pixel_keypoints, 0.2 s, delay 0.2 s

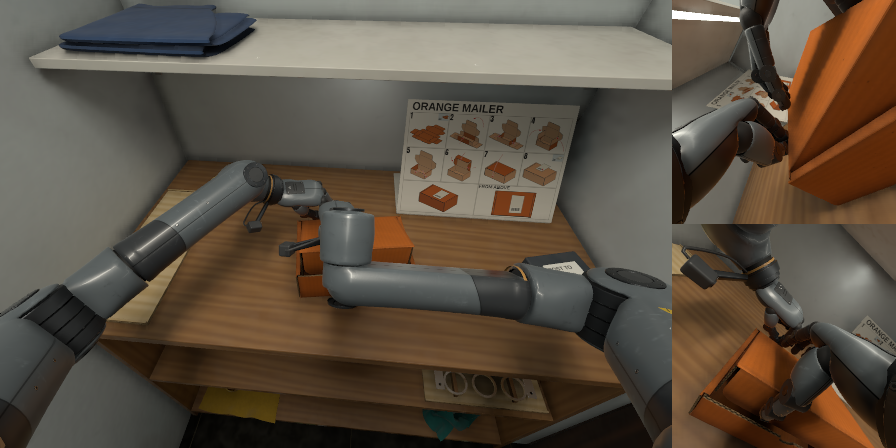R -11 32 634, -2 54 84, -6 -84 54, 95, tips 17 -9 122, 29 103 124, 6 103 124, -18 103 121. L -35 -17 740, 31 46 84, -93 34 15, 0, tips 16 -48 121, 24 -53 125, 6 -50 124, -14 -42 57. Base. Head 0 46. Camera 597, 0 -70 -72

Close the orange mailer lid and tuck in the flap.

R494475525495562510493503509t501504501i500499500m500499501r500500500 L465450501480493501490487500t500506501i500502500m500499501r500498497 B500500500
